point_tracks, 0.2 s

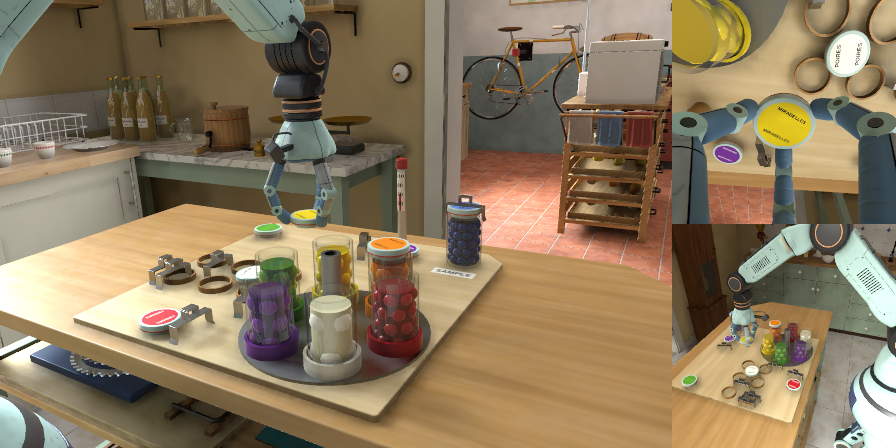R -43 -16 890, 5 95 30, -58 -22 79, 50, tips 0 -34 146, 30 17 146, -27 15 146. Base. Camera 366, -4 -95 -30
0: (302.9, 137.1, 0.853)
1: (320.2, 217.4, 0.862)
2: (296.2, 208.2, 0.917)
3: (0.000, -0.034, 0.146)
4: (0.030, 0.017, 0.146)
5: (-0.027, 0.015, 0.146)
base: (0.000, 0.000, 0.000)

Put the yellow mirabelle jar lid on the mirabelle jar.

0: (314.2, 122.9, 0.797)
1: (328.6, 208.1, 0.810)
2: (309.6, 200.6, 0.856)
3: (0.000, -0.024, 0.144)
4: (0.018, 0.010, 0.142)
5: (-0.015, 0.009, 0.142)
